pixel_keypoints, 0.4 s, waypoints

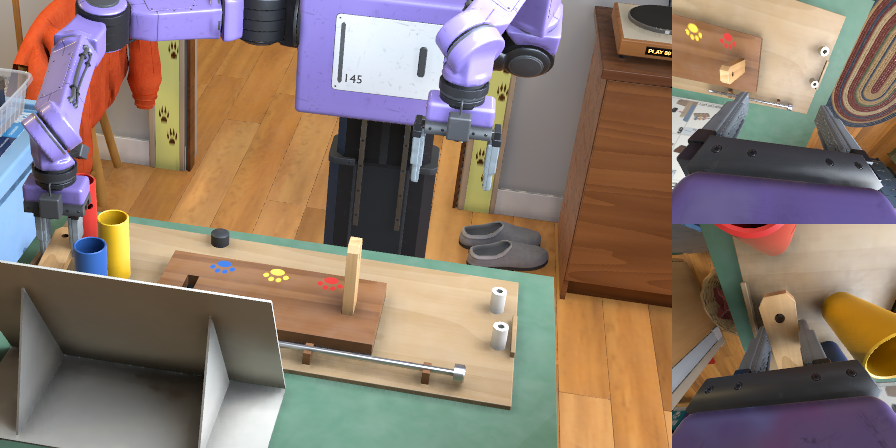R -448 35 1811, -6 85 52, 100 8 -1, 40. L 169 -72 1630, -7 85 52, 99 13 -8, 94. Base. Camera 1066, 7 -85 -52

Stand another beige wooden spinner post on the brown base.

R234365477223464477254466479 L624315500 B500500500
